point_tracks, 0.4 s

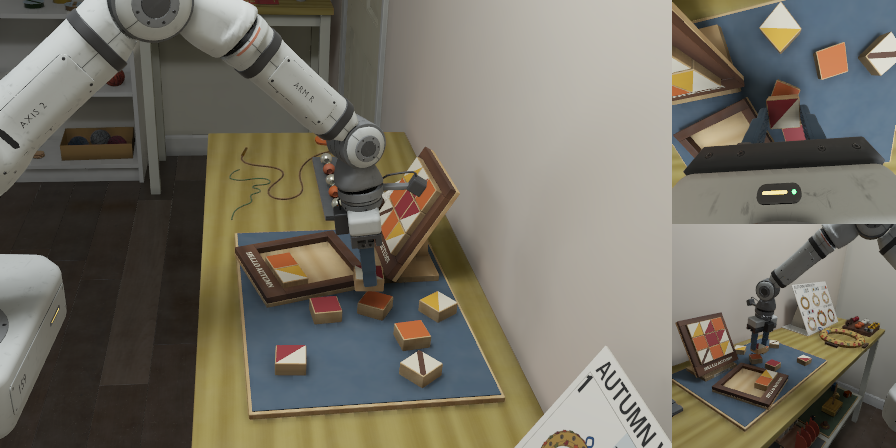R 52 73 1326, 10 88 47, 4 47 -88, 45. Base. Camera 780, 4 -88 -47
0: (360.9, 202.3, 1.269)
1: (366.0, 258.5, 1.354)
2: (369.1, 279.5, 1.297)
base: (0.000, 0.000, 0.000)

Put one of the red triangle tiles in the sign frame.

0: (319.2, 187.0, 1.321)
1: (321.3, 241.9, 1.406)
2: (332.1, 258.4, 1.359)
